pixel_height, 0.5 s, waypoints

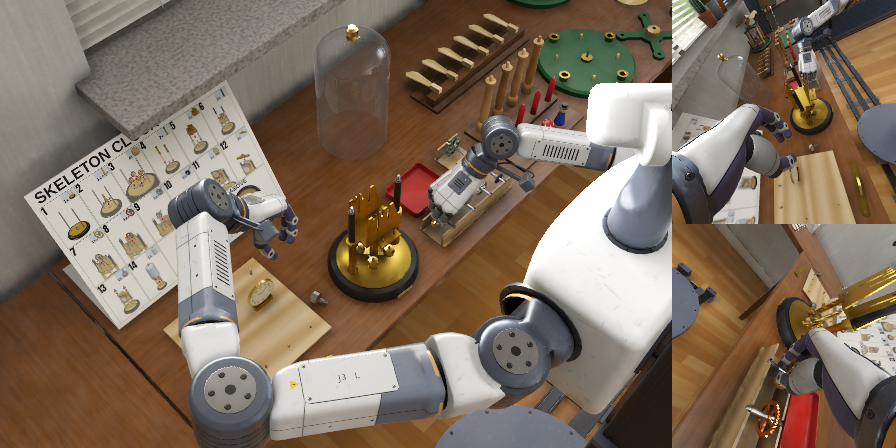R 205 1277 936, -14 98 15, -72 0 -70, 0, tips 16 39 123, 17 55 125, 6 44 68, -10 40 60, -21 39 54. L -119 1038 710, 15 98 -9, -50 0 -86, 25, tips 15 -27 124, 24 -67 125, 7 -67 125, -10 -41 66, -22 -39 59. Base. Camera 1322, -2 81 59, 100 2 0

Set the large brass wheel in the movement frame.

R444217048500500500501t501508497i501491497m500501495r499502497l500501498 L278243285500500500501t500500500i500499500m500499500r500500500l500500500 B500500500
